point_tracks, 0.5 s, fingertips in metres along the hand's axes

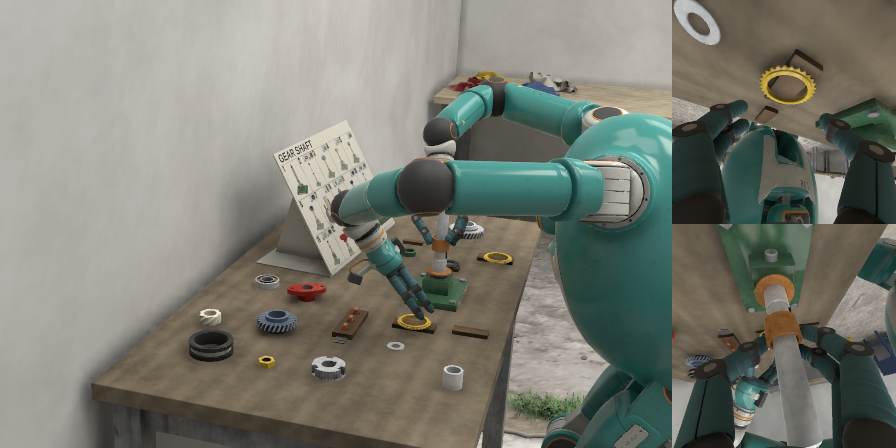R 220 28 1923, -3 96 -28, 97 -4 -24, 29, tips 0 -25 145, 12 25 147, -12 19 146. L 158 153 1793, 57 78 27, -16 -22 96, 79, tips 0 49 145, 12 -47 147, -12 -48 147. Camera 766, 3 -95 -32
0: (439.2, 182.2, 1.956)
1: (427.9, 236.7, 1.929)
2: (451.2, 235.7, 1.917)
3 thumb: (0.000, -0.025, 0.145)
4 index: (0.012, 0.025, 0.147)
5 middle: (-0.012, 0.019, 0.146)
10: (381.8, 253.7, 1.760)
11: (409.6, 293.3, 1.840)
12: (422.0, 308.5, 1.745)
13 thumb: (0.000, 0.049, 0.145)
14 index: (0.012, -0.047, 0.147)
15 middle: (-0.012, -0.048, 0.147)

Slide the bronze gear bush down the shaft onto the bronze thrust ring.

0: (438.5, 194.0, 1.965)
1: (430.7, 248.2, 1.936)
2: (447.0, 247.6, 1.928)
3 thumb: (0.000, -0.020, 0.144)
4 index: (0.012, 0.017, 0.145)
5 middle: (-0.012, 0.019, 0.145)
10: (381.9, 253.8, 1.760)
11: (409.6, 293.4, 1.841)
12: (422.1, 308.5, 1.745)
14 index: (0.012, -0.048, 0.147)
15 middle: (-0.012, -0.047, 0.147)
